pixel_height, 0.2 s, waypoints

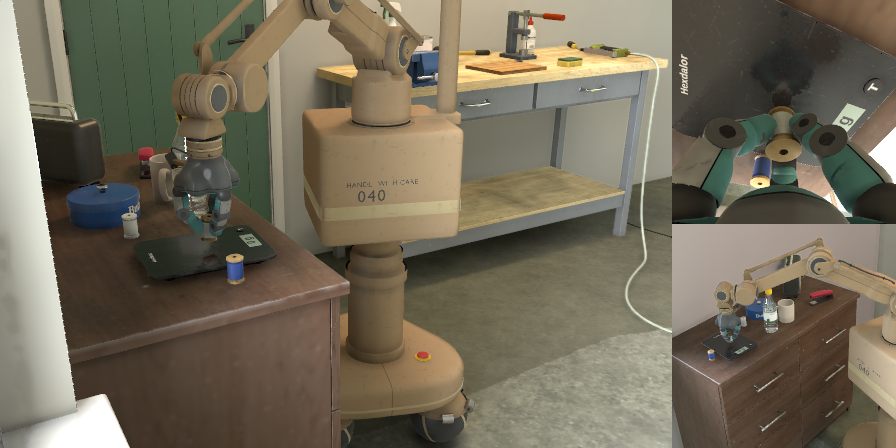R -221 435 1167, 0 100 0, 96 0 28, 12, tips 0 -18 118, 13 8 121, -14 8 121. Camera 501, 0 35 94, 100 1 0

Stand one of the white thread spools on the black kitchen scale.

R209227056500500500488t500504498i492494494m508494494
